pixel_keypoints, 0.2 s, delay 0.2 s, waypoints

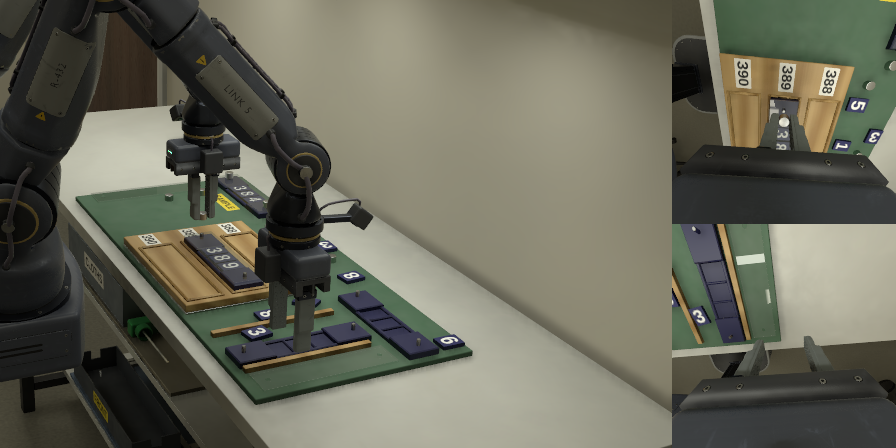R -58 133 1358, -6 93 36, 48 34 -81, 56. L -219 -22 1781, -6 93 36, 87 -13 47, 15. Base. Camera 726, 6 -93 -36

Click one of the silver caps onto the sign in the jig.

R457523500440636500467675500 L368391504372494502361495506 B500500500
